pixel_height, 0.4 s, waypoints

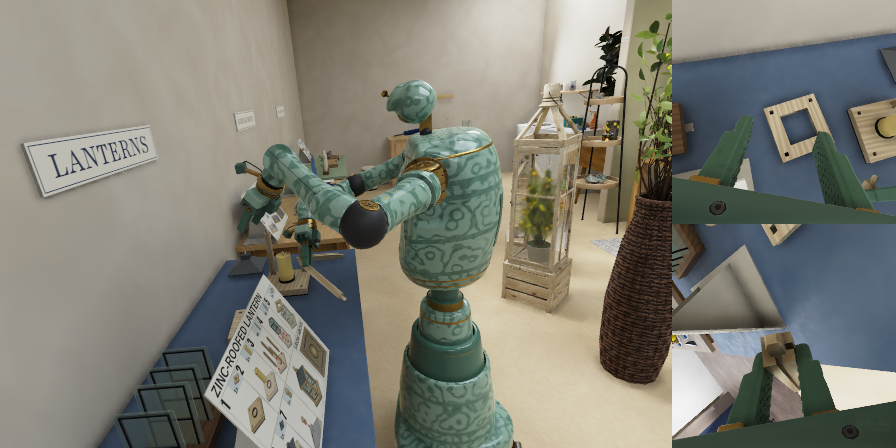R -148 507 1093, -3 71 -70, 23 69 69, 21. L -264 292 924, -58 77 26, 42 1 91, 52. Base. Camera 689, -3 33 95, 99 10 0

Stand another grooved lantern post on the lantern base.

R297251212501463537479 L248222398 B500500500
